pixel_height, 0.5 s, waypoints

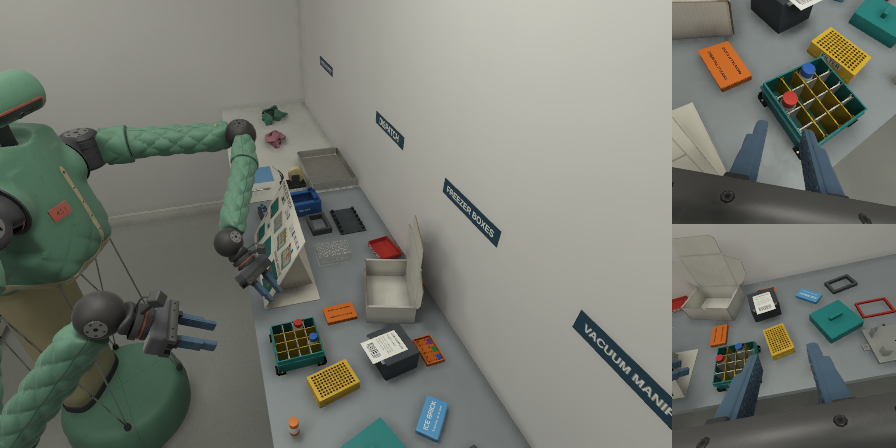R -265 680 545, 82 53 20, 27 -5 -96, 46. L -194 904 883, 64 69 -34, -47 -1 -88, 33. Base. Camera 1042, 0 59 81, 100 0 0

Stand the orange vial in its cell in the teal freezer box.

R262386198503529514500 L260237238499513495500 B500500500
